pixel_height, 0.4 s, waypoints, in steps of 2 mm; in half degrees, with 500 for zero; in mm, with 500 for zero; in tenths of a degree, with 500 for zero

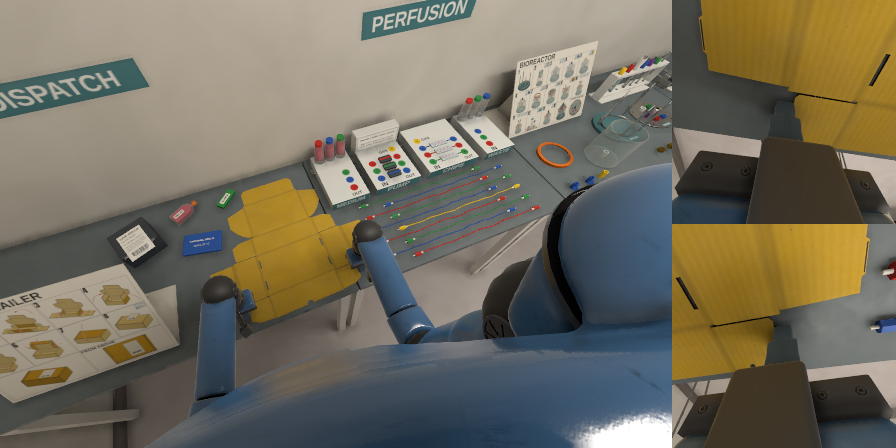R 80 876 362, -1 100 0, 92 1 40, 0. L -271 875 210, 1 100 1, 92 -1 40, 0. Base. Camera 1668, 0 86 52, 100 0 0

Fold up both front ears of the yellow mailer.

R357268399500500501500 L243312399499500499500 B500500500
